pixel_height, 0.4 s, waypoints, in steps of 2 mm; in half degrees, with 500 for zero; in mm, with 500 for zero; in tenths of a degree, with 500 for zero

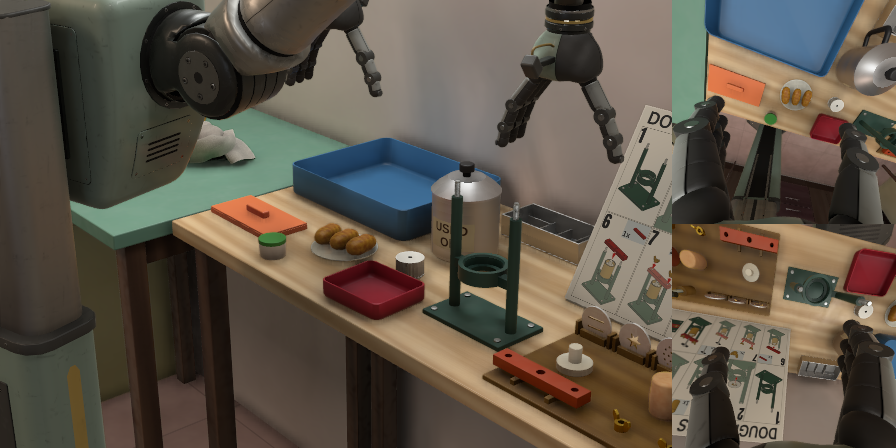R 285 463 1386, 0 100 0, -80 0 60, 126, tips 0 -75 145, 23 74 147, 0 74 147, -23 74 147. L -8 468 1722, 0 100 0, 80 0 -60, 126, tips 0 76 145, 23 -74 147, 0 -74 147, -23 -74 147. Base. Camera 1584, -1 38 92, 100 2 0

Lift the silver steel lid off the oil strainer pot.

R562141560500500500500 L336079558500500500500 B496511502
